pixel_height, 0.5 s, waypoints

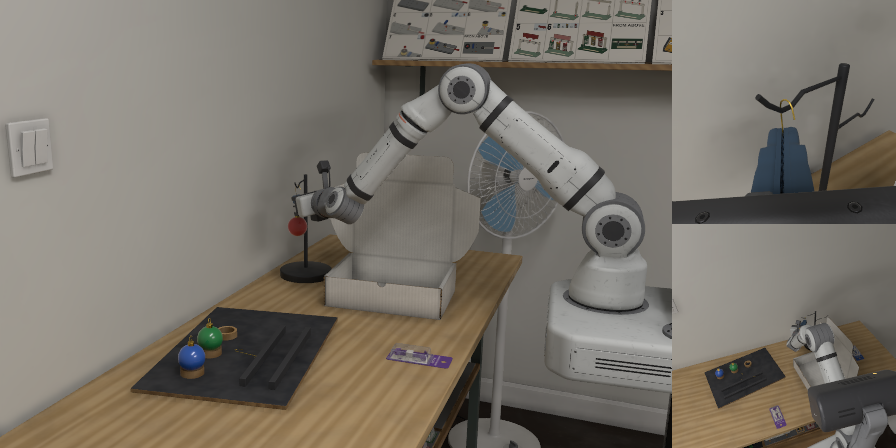R -93 387 1784, -51 12 85, 84 -12 53, 0. Base. Camera 612, 0 25 97, 100 -1 0

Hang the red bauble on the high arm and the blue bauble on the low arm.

R298199223500500500512
